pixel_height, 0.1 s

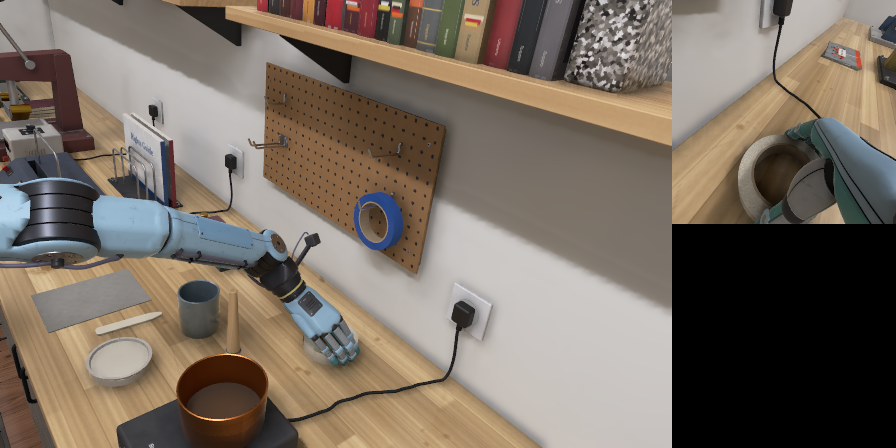R 54 690 831, 27 92 29, 74 0 -68, 96, tips 16 -13 123, 21 108 123, 4 107 125, -13 104 122, -28 98 106. Camera 712, 4 46 89, 100 -9 0

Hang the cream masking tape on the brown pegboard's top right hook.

R329332034500500500495t499542504i499476505m501486501r501495501l499502499
